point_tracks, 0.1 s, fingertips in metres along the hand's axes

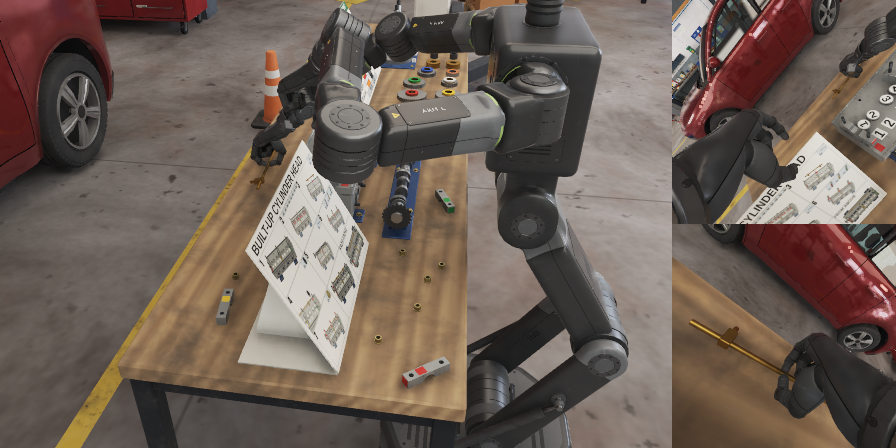R -193 -164 1789, 1 84 55, -98 -8 15, 0, tips 17 36 106, 19 54 108, 7 44 64, -10 41 57, -22 41 52. L -66 -211 1277, 1 83 55, 89 25 -39, 25, tips 14 -20 124, 21 -75 125, 6 -45 63, -10 -43 56, -22 -42 51. Base. Camera 860, -1 -84 -55
0: (264.3, 127.3, 1.724)
1: (270.9, 166.0, 1.788)
2: (264.1, 165.5, 1.791)
3 thumb: (0.017, 0.036, 0.106)
4 index: (0.019, 0.054, 0.108)
5 middle: (0.007, 0.044, 0.064)
6 ring: (-0.010, 0.041, 0.057)
7 little: (-0.022, 0.041, 0.052)
10: (300.1, 62.5, 1.211)
11: (312.1, 121.7, 1.268)
12: (293.1, 117.7, 1.286)
13 thumb: (0.014, -0.020, 0.124)
14 index: (0.021, -0.075, 0.125)
15 middle: (0.006, -0.045, 0.063)
16 ring: (-0.010, -0.043, 0.056)
17 little: (-0.022, -0.042, 0.051)
base: (0.000, 0.000, 0.000)

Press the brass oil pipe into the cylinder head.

0: (263.2, 116.6, 1.707)
1: (269.9, 156.2, 1.771)
2: (263.1, 155.7, 1.774)
3 thumb: (0.019, 0.042, 0.103)
4 index: (0.020, 0.048, 0.104)
5 middle: (0.007, 0.044, 0.063)
7 little: (-0.022, 0.042, 0.051)
10: (299.9, 62.6, 1.211)
11: (311.9, 121.8, 1.268)
12: (293.1, 117.8, 1.286)
13 thumb: (0.015, -0.021, 0.124)
14 index: (0.020, -0.075, 0.125)
16 ring: (-0.011, -0.044, 0.055)
17 little: (-0.021, -0.041, 0.051)
